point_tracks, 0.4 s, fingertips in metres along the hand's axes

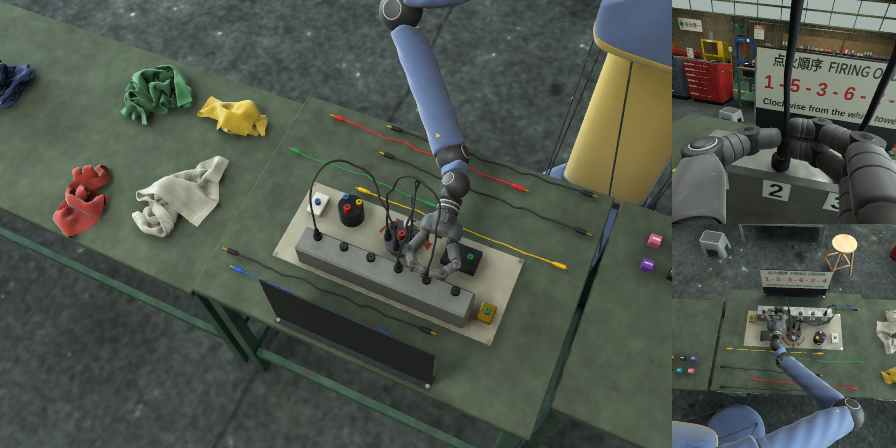R 231 133 1739, -33 90 -28, -94 -29 19, 5, tips 0 -14 158, 15 13 159, -15 15 159. Base. Camera 2623, -9 -47 -88
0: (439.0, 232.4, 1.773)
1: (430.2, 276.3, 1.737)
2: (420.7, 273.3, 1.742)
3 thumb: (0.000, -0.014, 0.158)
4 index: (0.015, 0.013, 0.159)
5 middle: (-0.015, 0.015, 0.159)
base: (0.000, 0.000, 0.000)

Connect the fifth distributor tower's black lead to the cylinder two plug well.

0: (438.1, 235.2, 1.784)
1: (428.3, 278.6, 1.748)
2: (420.9, 276.2, 1.752)
3 thumb: (0.000, 0.003, 0.147)
4 index: (0.015, -0.001, 0.152)
5 middle: (-0.015, -0.001, 0.151)
